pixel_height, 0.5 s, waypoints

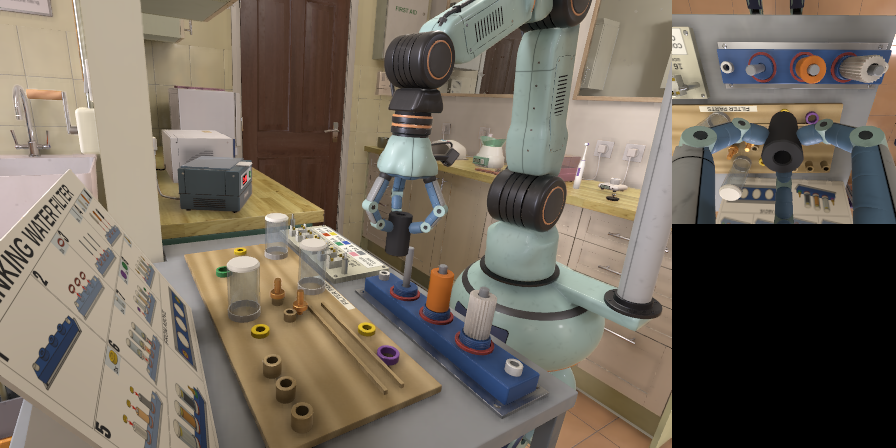R 113 192 577, 0 100 0, -2 0 -100, 32, tips 0 -26 132, 21 11 132, -20 11 132. Base. Camera 382, 2 31 95, 100 -6 0

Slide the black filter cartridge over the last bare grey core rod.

R414223180501501500485t500506497i491496495m509495495 B500500500
